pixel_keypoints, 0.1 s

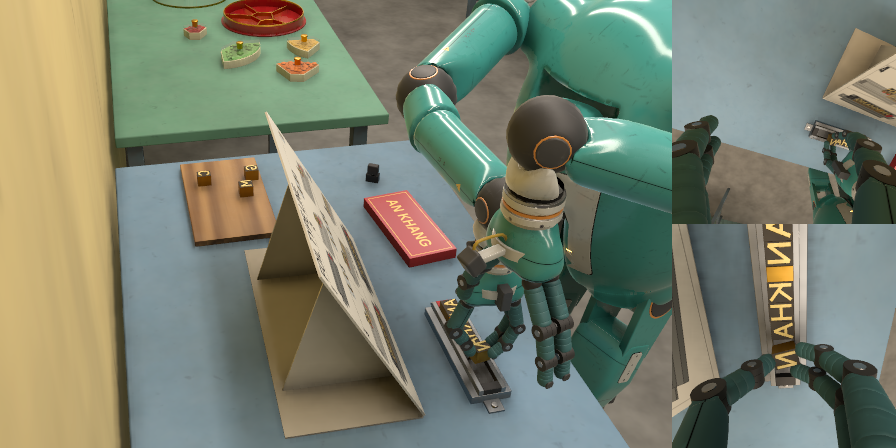R 205 171 1139, -2 82 57, 97 -12 22, 16, tips 0 -17 145, 12 19 147, -12 14 146. L 185 111 876, -3 82 57, -50 -50 70, 126, tips 0 75 145, 12 -74 147, -12 -74 147. Base. Camera 836, 3 -82 -57

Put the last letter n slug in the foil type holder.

R655582499635682502650681497t500508497i500486495m500500500 L687517500 B500500500
